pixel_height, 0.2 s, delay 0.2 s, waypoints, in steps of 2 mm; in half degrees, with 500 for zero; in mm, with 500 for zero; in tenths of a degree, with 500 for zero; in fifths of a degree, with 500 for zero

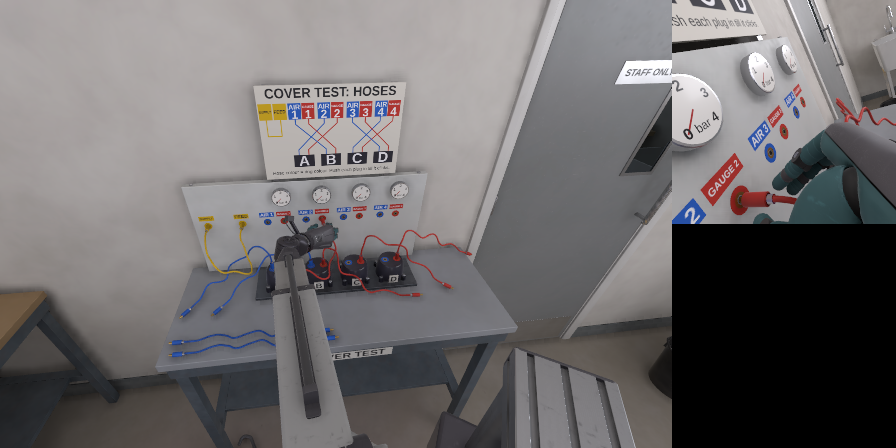R -50 628 871, -7 40 91, 99 -7 11, 29, tips 21 27 122, 21 68 123, 4 74 123, -13 74 119, -23 68 107. Base. Head -64 35. Camera 1696, 0 58 82, 100 0 0

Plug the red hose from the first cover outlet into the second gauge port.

R322227531503498502499t500500500i500500500m500500500r500500500l495508500 B500500500
